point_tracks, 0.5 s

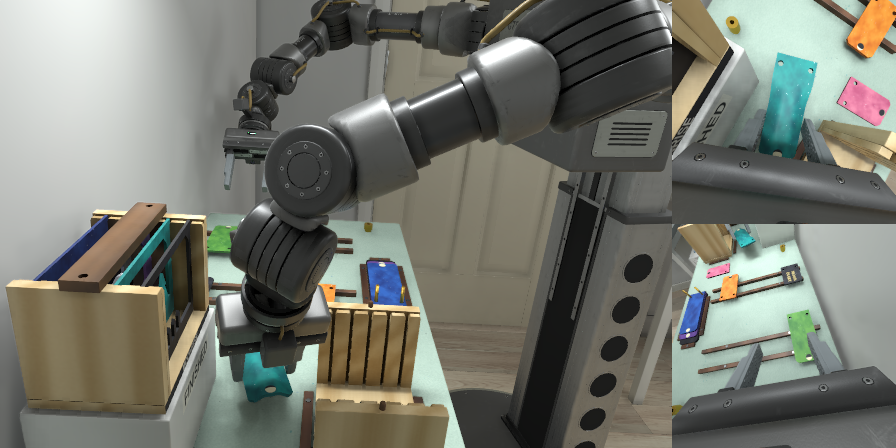R -178 -80 1068, -5 88 -47, -100 -6 -2, 63. L -84 164 625, -18 68 71, 95 -6 31, 51. Camera 441, 6 -93 -37
0: (252.6, 134.5, 1.125)
1: (266.4, 184.1, 1.069)
2: (224.5, 181.5, 1.067)
10: (273.6, 305.3, 0.540)
11: (292.6, 360.0, 0.636)
12: (232.4, 368.6, 0.614)

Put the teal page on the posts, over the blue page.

0: (252.9, 134.3, 1.125)
1: (266.6, 183.9, 1.069)
2: (224.8, 181.3, 1.068)
10: (314.8, 199.4, 0.654)
11: (294.7, 258.9, 0.746)
12: (262.8, 277.2, 0.690)
